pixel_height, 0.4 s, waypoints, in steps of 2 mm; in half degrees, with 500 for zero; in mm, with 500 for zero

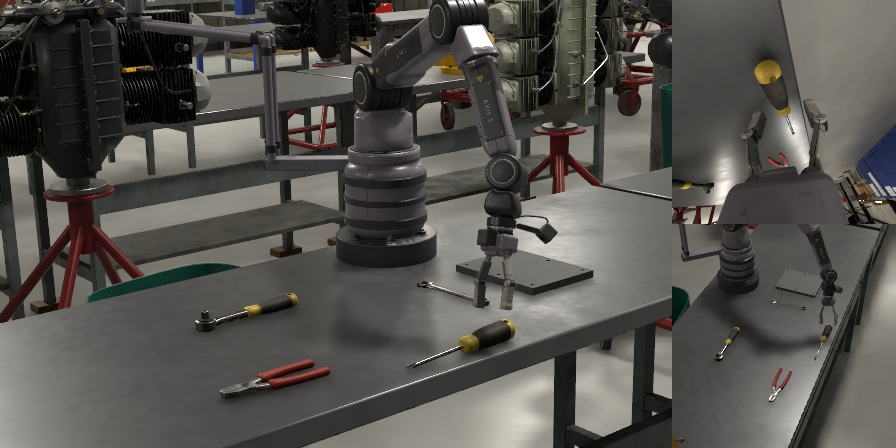R 225 560 1661, -16 93 -34, 58 -19 -79, 50. Camera 1502, -1 25 97, 100 3 0

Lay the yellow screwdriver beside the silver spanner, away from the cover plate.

R477323455
